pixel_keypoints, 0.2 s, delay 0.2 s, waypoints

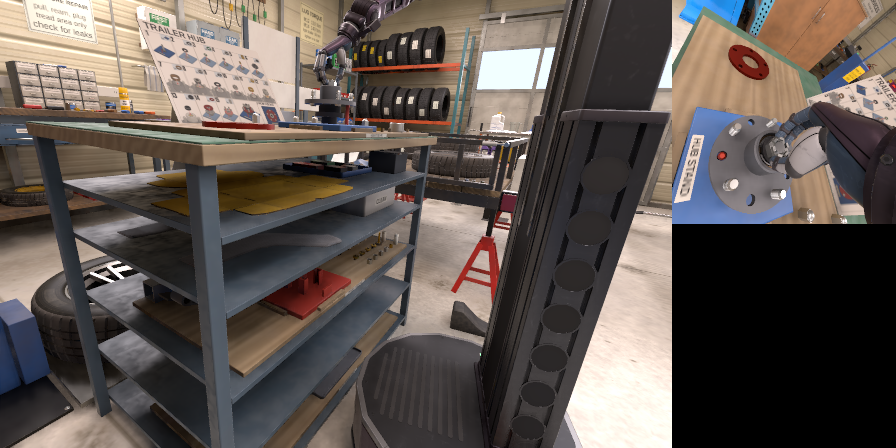R -14 -385 852, -4 95 31, -92 9 -39, 21, tips 11 22 104, 20 56 105, 5 56 104, -9 36 47, -18 35 43. Base. Camera 891, 5 -95 -30

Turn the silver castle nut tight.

R496210500499285485489285514t501503499i499498500m500499500r500500500l501499501 B500500500
